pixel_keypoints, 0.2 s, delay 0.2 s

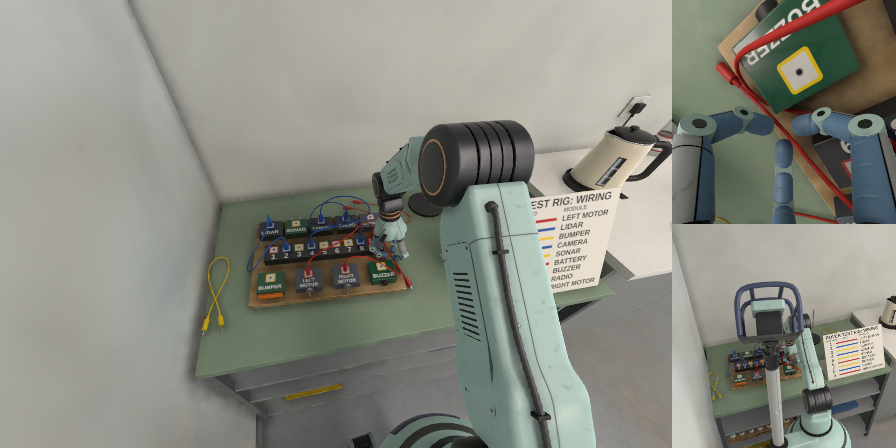R 173 100 811, 14 81 57, -52 -43 74, 20, tips 0 -19 133, 15 8 133, -15 8 133. Base. Camera 1554, 0 -68 -73

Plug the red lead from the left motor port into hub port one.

R553500500557550504550542496t500500500i494497501m506497501 B500500500
